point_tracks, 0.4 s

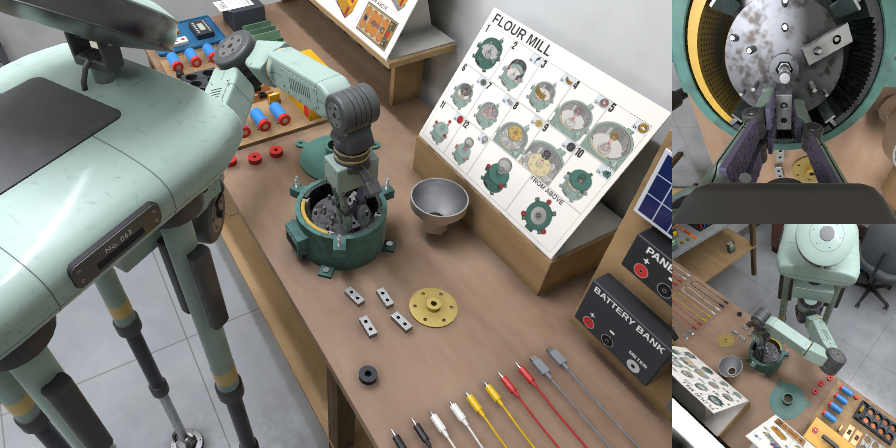R 29 -16 1070, 1 70 72, 88 -35 33, 16. Base. Camera 1651, 0 -70 -71
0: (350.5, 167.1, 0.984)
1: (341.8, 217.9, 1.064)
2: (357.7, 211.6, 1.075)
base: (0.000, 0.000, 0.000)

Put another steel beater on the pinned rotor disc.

0: (350.4, 170.6, 0.989)
1: (338.3, 222.2, 1.067)
2: (360.8, 213.3, 1.084)
